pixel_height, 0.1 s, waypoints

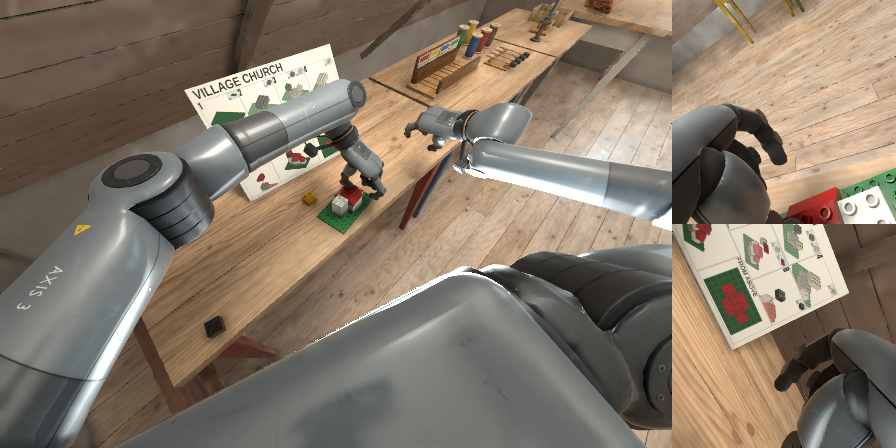R 239 403 542, 4 84 53, -78 -31 55, 36, tips 17 10 123, 27 82 125, 6 43 75, -13 40 66. L 69 458 397, 0 100 0, -91 0 42, 30, tips 17 -14 108, 27 -77 109, 6 -44 75, -13 -40 67. Camera 532, 0 84 54, 100 0 0

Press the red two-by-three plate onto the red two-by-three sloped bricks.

R420138129500500500500t499500500i500500500m500500500r500500499 L361187088499501498502t499503501i500500500m500500500r500500500
